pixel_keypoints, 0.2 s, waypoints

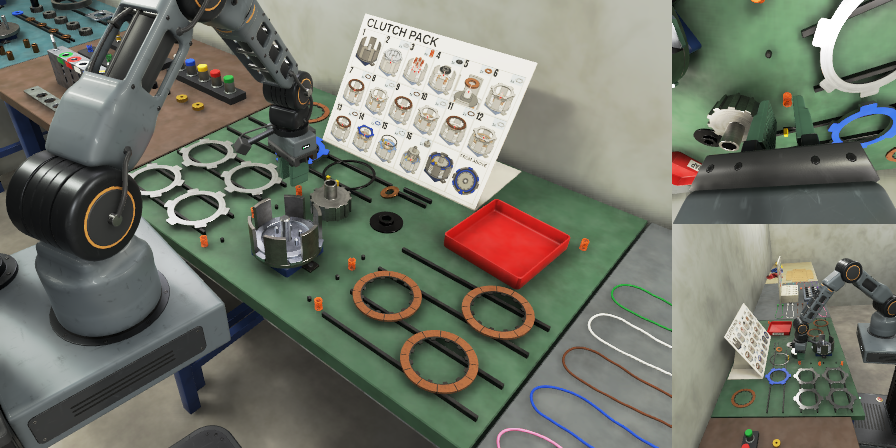R -85 -101 1167, 1 78 62, -61 -49 62, 24. Base. Camera 703, -1 -78 -62

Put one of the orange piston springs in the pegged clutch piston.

R456353511465438510453424510
